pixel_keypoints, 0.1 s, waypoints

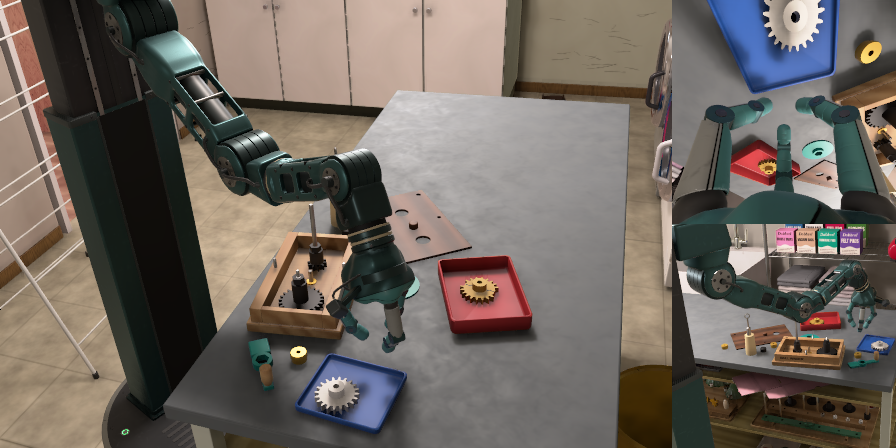R 65 157 1039, 7 79 61, -38 -54 75, 33, tips 0 -25 153, 21 12 153, -22 13 152. Base. Camera 747, -7 -85 -52

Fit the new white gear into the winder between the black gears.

R513594470526708469511666474i500500500m500500500 B500500500
